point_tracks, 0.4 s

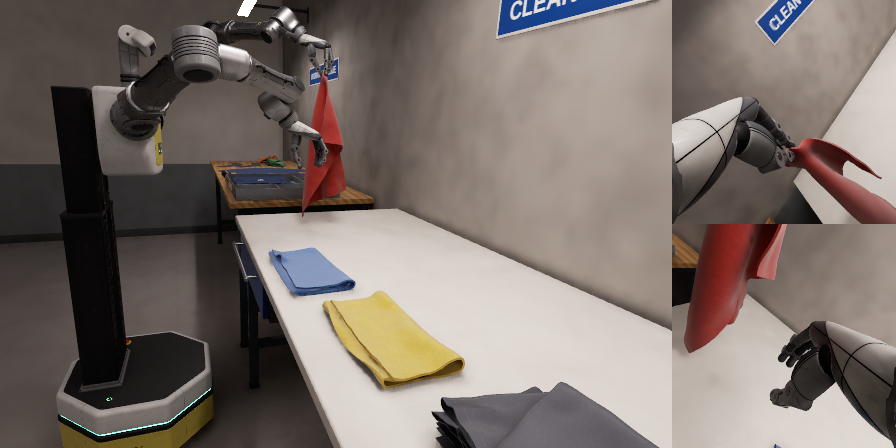R -92 -203 1359, 5 95 32, 89 -18 42, 45, tips 14 20 134, 25 81 135, 6 81 135, -11 81 132. L -44 -566 1516, 22 92 32, -97 17 16, 0, tips 17 -41 134, 25 -56 136, 5 -53 136, -11 -51 131. Base. Camera 1227, 3 -97 -24
0: (305.0, 125.5, 1.321)
1: (298.5, 163.4, 1.345)
2: (316.3, 161.1, 1.372)
3: (0.014, 0.020, 0.134)
4: (0.025, 0.081, 0.135)
5: (0.006, 0.081, 0.135)
6: (-0.011, 0.081, 0.132)
10: (315.8, 36.8, 1.477)
11: (320.7, 71.8, 1.518)
12: (325.9, 70.6, 1.515)
13: (0.017, -0.041, 0.134)
14: (0.025, -0.056, 0.136)
15: (0.005, -0.053, 0.136)
16: (-0.011, -0.051, 0.131)
base: (0.000, 0.000, 0.000)

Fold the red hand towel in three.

0: (295.3, 116.5, 1.321)
1: (292.5, 154.7, 1.360)
2: (311.3, 151.0, 1.369)
10: (315.9, 36.7, 1.477)
11: (320.8, 71.8, 1.518)
12: (326.0, 70.5, 1.515)
13: (0.020, -0.071, 0.120)
14: (0.021, -0.037, 0.128)
15: (0.006, -0.043, 0.130)
16: (-0.011, -0.052, 0.131)
